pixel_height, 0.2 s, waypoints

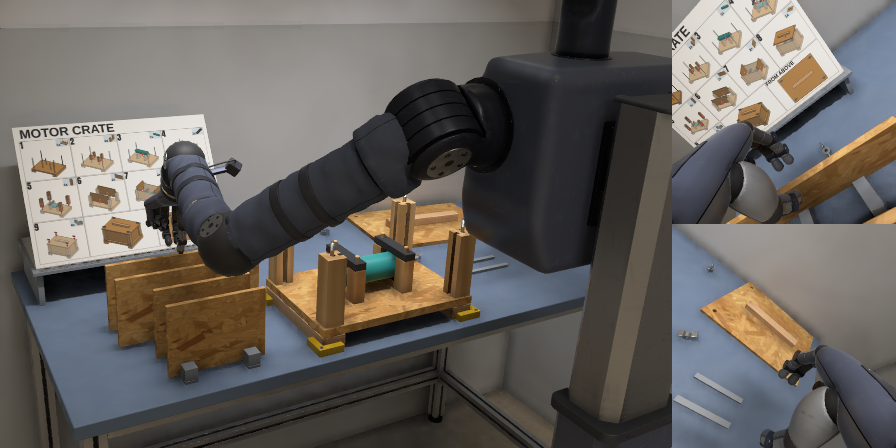R 452 537 1741, 0 100 0, -48 0 88, 63, tips 15 8 124, 24 85 125, 6 85 125, -10 40 66, -21 39 59. L -290 569 1388, 0 100 0, 50 0 -87, 30, tips 15 -24 124, 24 -69 126, 6 -69 125, -10 -40 66, -22 -39 60. Base. Camera 737, 2 35 94, 100 -4 0

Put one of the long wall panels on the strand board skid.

R512187201500500500501t500500500i500500500m500499500r500500499l500500500 L176252148500500500499t500501500i500500500m500501500r500500500l500500500 B500500500
